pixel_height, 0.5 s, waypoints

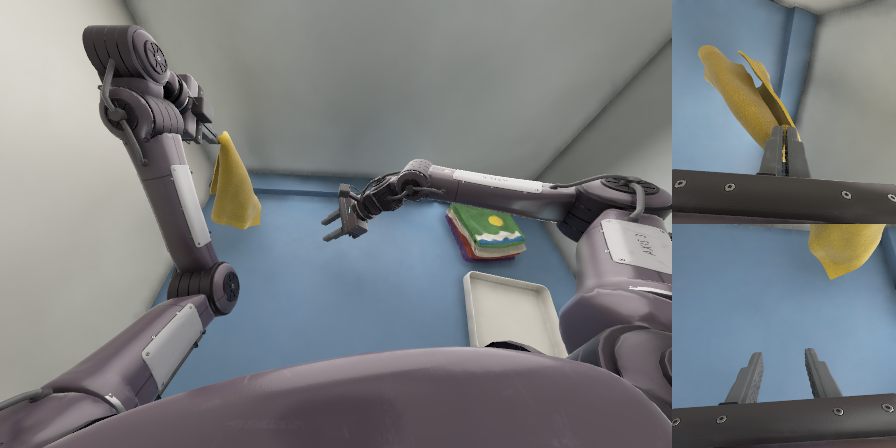R -21 533 366, -72 70 -2, -11 -9 99, 43. L -282 298 460, -1 88 48, -3 -48 88, 3. Base. Camera 688, 1 81 59, 100 -1 0

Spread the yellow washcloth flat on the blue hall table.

R329230158501500501500 L213135395501500501501 B421441394
